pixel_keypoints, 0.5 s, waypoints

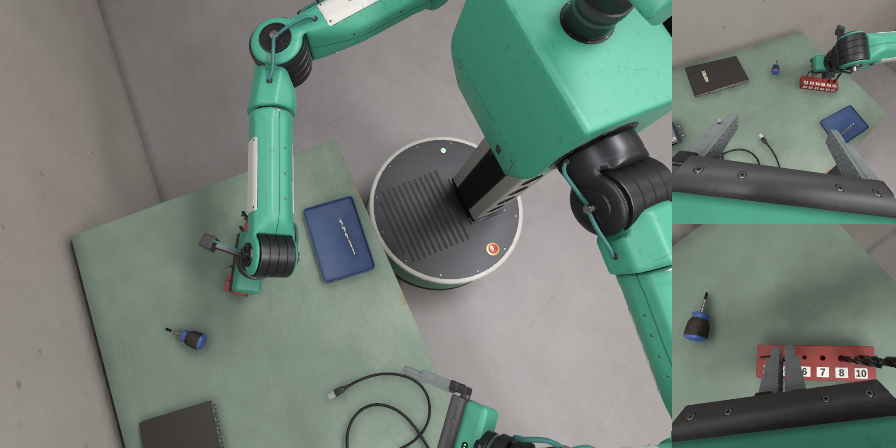R -213 91 897, -50 18 84, 9 -96 26, 4. L 90 268 610, -72 -11 68, 34 -91 22, 110. Camera 1820, 1 -25 -97

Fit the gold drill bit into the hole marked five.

R415555500395579498397550502 L644843500577716500548853499
